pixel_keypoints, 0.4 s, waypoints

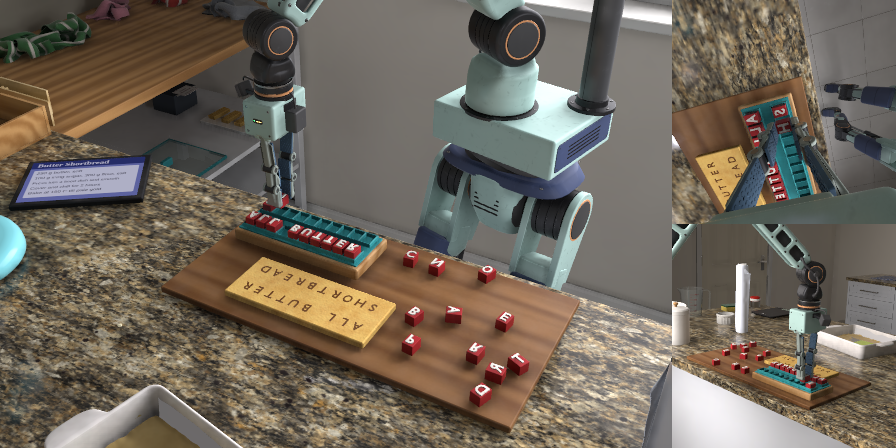R -96 -59 1367, 2 83 55, 52 -48 71, 23. Base. Camera 785, -2 -83 -55

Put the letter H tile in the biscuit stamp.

R441370507438469508450454505 B500500500
